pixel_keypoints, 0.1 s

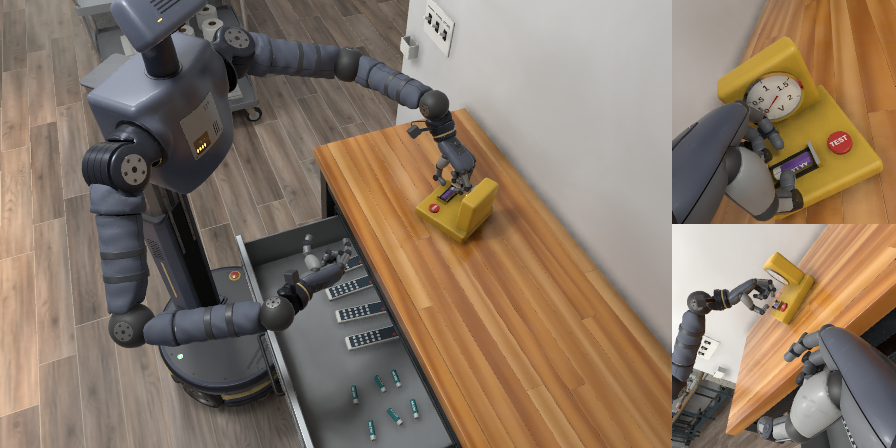R -20 40 1252, -1 -76 65, 99 10 14, 48, tips 15 4 124, 15 90 125, 6 44 74, -10 40 66, -21 39 60. L 295 -88 1394, -6 75 66, -72 -49 49, 14, tips 17 -25 106, 18 -65 108, 6 -43 73, -10 -40 63, -22 -39 58. Camera 2108, 0 -63 -78

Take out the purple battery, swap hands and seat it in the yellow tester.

R491588500474522500506526500t500500500i500500500m500500500l500500499 L618373490602427492615438488t500500500i499497500m500500500r500500501l500500501
